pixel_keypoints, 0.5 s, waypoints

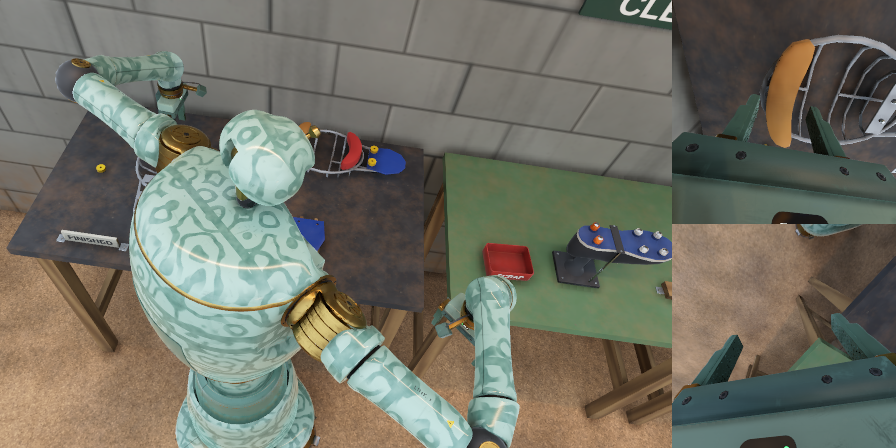R 268 257 1105, -11 58 81, -65 -66 38, 110. L -483 -306 1519, -11 59 80, -18 78 -60, 58. Base. Camera 1218, 11 -58 -81

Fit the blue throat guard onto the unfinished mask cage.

R637636500 L355309486349364489371347484 B500500500
